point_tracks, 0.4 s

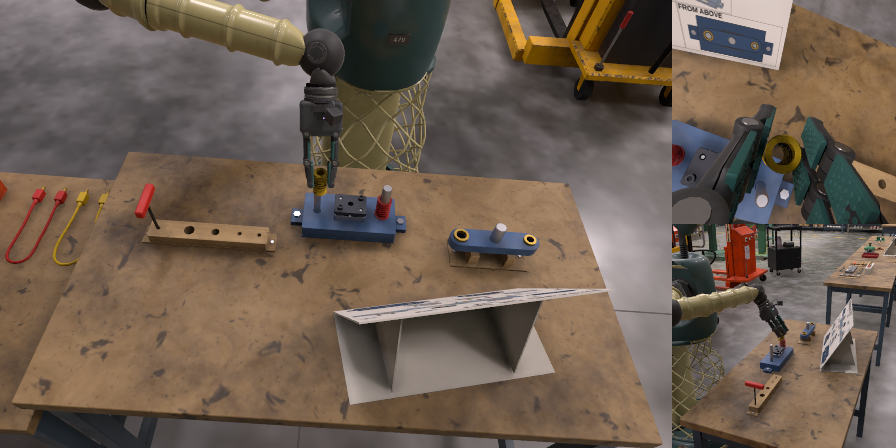R -31 -96 918, -1 95 32, -100 1 -8, 27. Camera 1744, 6 -61 -79
0: (319.8, 114.3, 0.880)
1: (331.3, 175.4, 0.920)
2: (307.7, 175.4, 0.917)

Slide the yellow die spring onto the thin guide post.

0: (321.3, 108.3, 0.894)
1: (325.9, 168.6, 0.934)
2: (316.1, 168.6, 0.933)
